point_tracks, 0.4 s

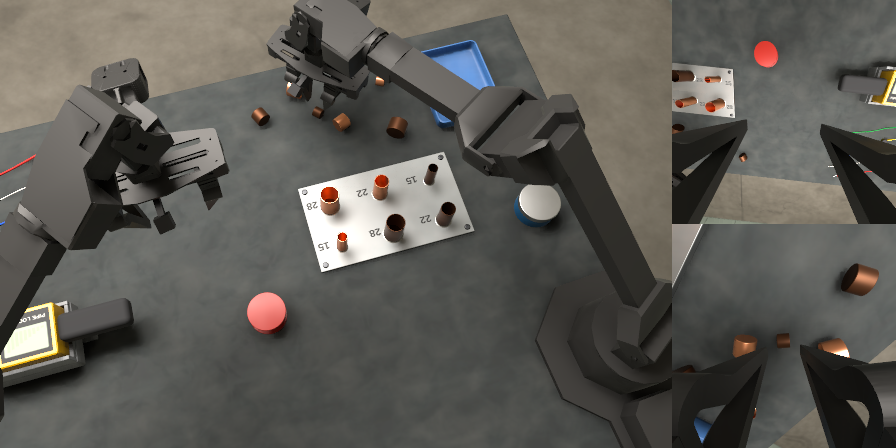R -27 -197 944, 0 35 94, -85 -49 18, 29. L -179 -17 671, 3 33 94, -95 30 -8, 66. Camera 859, 0 -36 -93
0: (315.4, 49.5, 0.831)
1: (330.9, 104.2, 0.939)
2: (304.3, 89.8, 0.948)
10: (137.7, 161.6, 0.558)
11: (136.7, 219.5, 0.668)
12: (211.6, 196.3, 0.675)

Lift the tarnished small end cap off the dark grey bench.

0: (316.0, 52.5, 0.837)
1: (331.4, 106.5, 0.945)
2: (304.6, 92.3, 0.954)
10: (137.9, 161.7, 0.558)
11: (136.8, 219.7, 0.668)
12: (211.7, 196.5, 0.675)
